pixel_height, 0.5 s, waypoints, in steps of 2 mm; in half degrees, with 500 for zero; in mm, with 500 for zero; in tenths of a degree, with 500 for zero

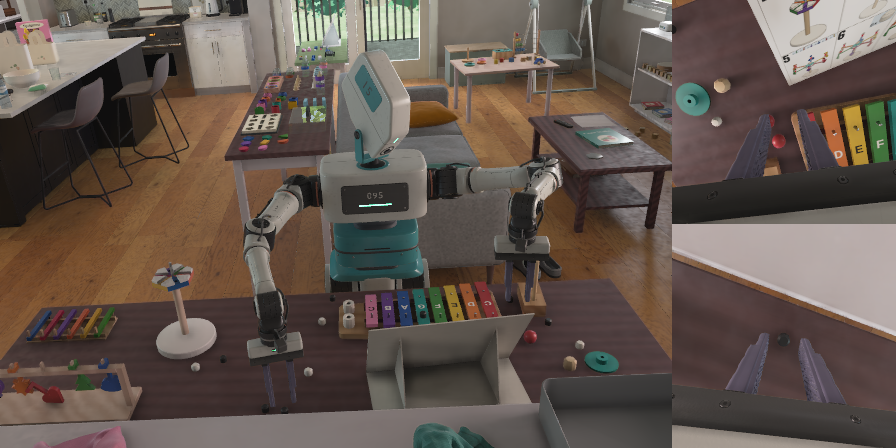R -205 1042 1131, 3 99 -14, -98 0 -19, 41. L 413 896 1308, 0 100 0, -99 0 17, 37. Base. Camera 1830, -3 45 89, 100 7 0

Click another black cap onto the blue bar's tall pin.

R283407379 L517294467499500501500 B500500500
